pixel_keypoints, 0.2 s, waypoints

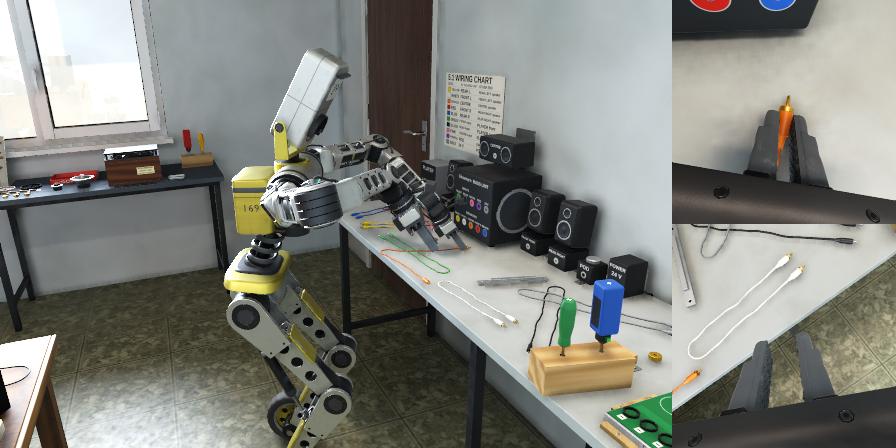R 242 50 1317, 60 77 22, -8 33 -94, 23. L 437 75 1821, 61 75 27, 2 33 -95, 10. Base. Camera 698, -4 -94 -33

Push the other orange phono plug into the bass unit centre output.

R568473500 L604480498623521501622518496 B500500500
